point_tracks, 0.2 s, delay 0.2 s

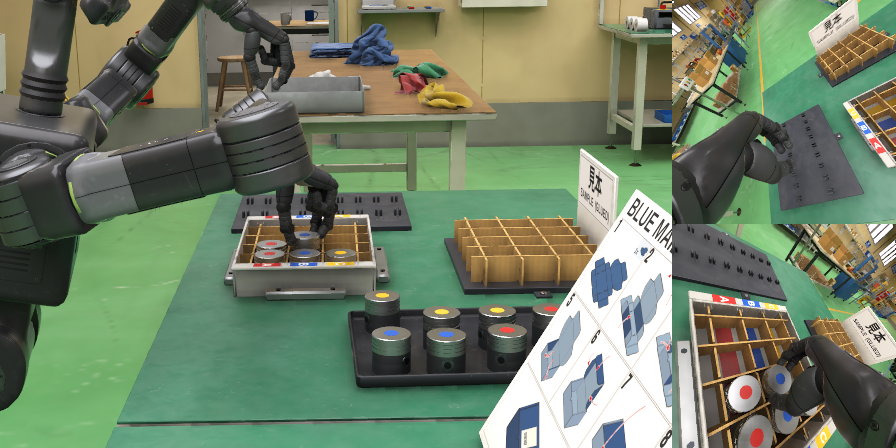R -48 13 1615, 3 96 27, 71 -21 68, 41, tips 15 18 124, 24 74 126, 6 73 125, -10 43 56, -22 42 51. L -122 -257 1871, 1 97 25, -99 6 -16, 13, tips 15 -32 124, 23 -61 125, 6 -61 125, -10 -40 65, -21 -39 60. Base. Camera 486, -2 -97 -26
0: (300.9, 156.5, 1.583)
1: (290.0, 235.5, 1.595)
2: (318.1, 227.1, 1.636)
3: (0.015, 0.018, 0.124)
4: (0.024, 0.074, 0.126)
5: (0.006, 0.073, 0.125)
6: (-0.010, 0.043, 0.056)
7: (-0.022, 0.042, 0.051)
10: (265.7, 14.6, 1.840)
11: (258.6, 82.0, 1.868)
12: (276.9, 81.4, 1.873)
13: (0.015, -0.032, 0.124)
14: (0.023, -0.061, 0.125)
15: (0.006, -0.061, 0.125)
16: (-0.010, -0.040, 0.065)
17: (-0.021, -0.039, 0.060)
base: (0.000, 0.000, 0.000)

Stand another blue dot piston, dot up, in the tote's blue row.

0: (300.8, 163.9, 1.586)
1: (293.4, 241.7, 1.603)
2: (314.5, 235.3, 1.634)
3: (0.016, 0.029, 0.123)
4: (0.023, 0.068, 0.125)
5: (0.006, 0.069, 0.124)
7: (-0.021, 0.041, 0.051)
10: (265.6, 14.4, 1.840)
11: (258.5, 81.9, 1.868)
12: (276.8, 81.2, 1.873)
13: (0.015, -0.033, 0.124)
16: (-0.010, -0.040, 0.066)
17: (-0.021, -0.039, 0.059)
